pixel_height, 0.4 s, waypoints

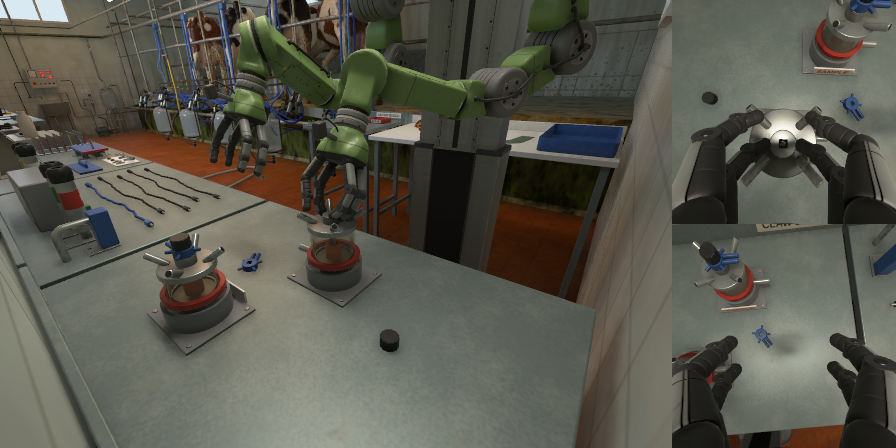R -224 168 663, -29 91 -29, -71 0 70, 103, tips 18 -60 147, 18 59 146, -18 61 147, -18 -61 147. L -27 227 528, -31 88 -37, -77 -1 63, 46, tips 19 31 147, 18 -30 147, -18 -23 146, -18 22 146. Base. Camera 383, -2 44 90, 100 4 0

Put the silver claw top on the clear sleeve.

R234162214500500500499t500500500i500500500m500500500r500500501 L326214146500500500501i500500500m500516495r500484495 B500500500
